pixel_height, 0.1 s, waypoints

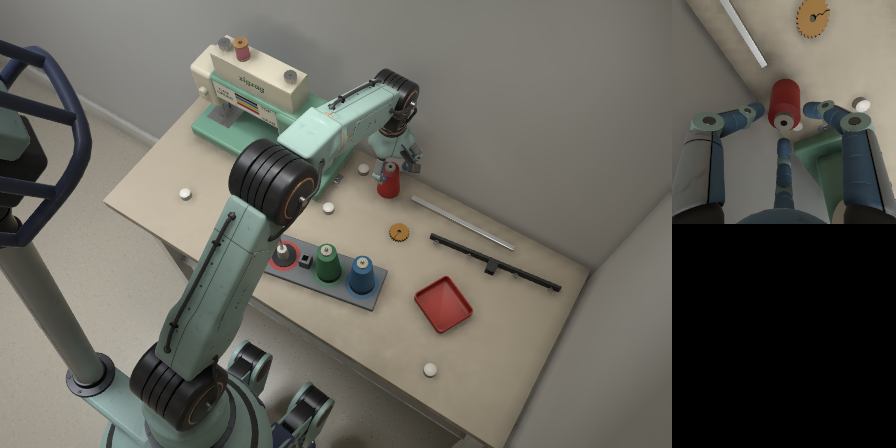R 87 1121 719, 3 100 2, -100 3 3, 51, tips 0 -34 147, 29 17 147, -29 17 146. Base. Camera 1230, -3 89 46, 100 3 0

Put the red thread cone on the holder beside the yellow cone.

R389170086501500500501t500501500i500500500m500500500 B500500500
